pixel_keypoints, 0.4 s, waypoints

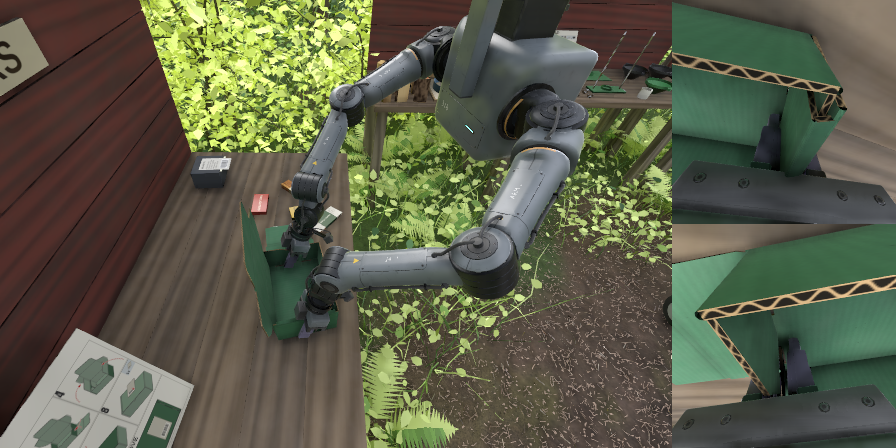R -150 118 1046, -37 72 59, 27 69 -67, 14. L -87 283 886, -33 71 62, 25 70 -67, 14. Base. Camera 855, 2 -70 -72

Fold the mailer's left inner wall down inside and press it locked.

R464515504452550500454558507 L482618503469662506468649500 B500500501
